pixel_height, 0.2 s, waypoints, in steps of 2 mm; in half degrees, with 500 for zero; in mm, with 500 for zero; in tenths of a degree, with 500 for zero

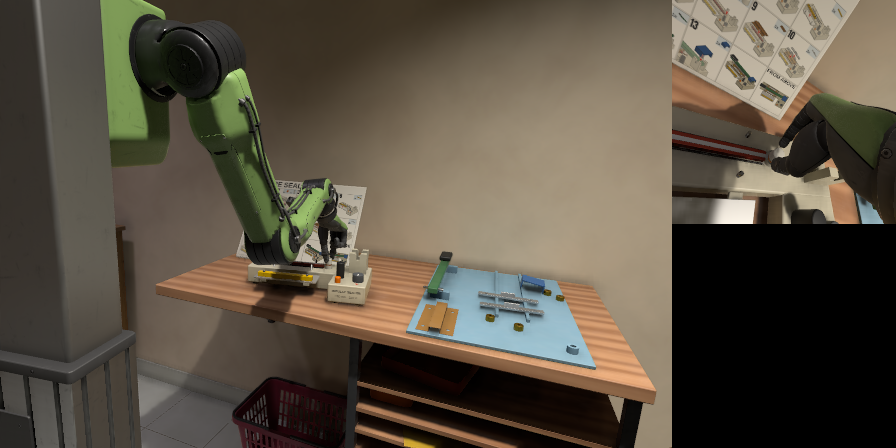R -6 324 1147, 0 100 0, 48 0 88, 9, tips 15 29 125, 15 62 126, 6 44 74, -10 40 66. Base. Camera 1235, 1 20 98, 100 -4 0

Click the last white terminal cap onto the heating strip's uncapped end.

R328257452500500500491t500507498i500494500m500500498r500500499 B500500500
